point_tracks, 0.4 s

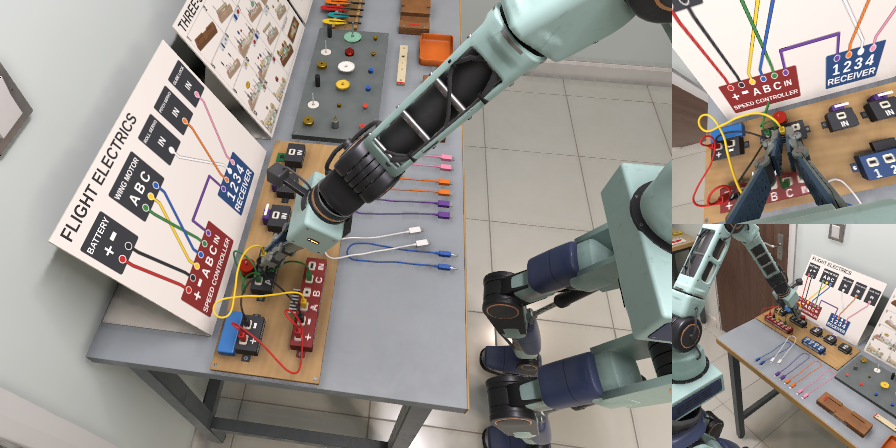R -104 50 804, -52 43 74, 13 -82 56, 8. Base. Camera 764, -1 -57 -82
0: (306.9, 222.0, 0.715)
1: (270.9, 259.8, 0.796)
2: (274.3, 245.6, 0.812)
base: (0.000, 0.000, 0.000)

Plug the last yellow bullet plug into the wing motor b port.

0: (307.1, 223.7, 0.719)
1: (271.8, 259.0, 0.802)
2: (274.3, 248.8, 0.814)
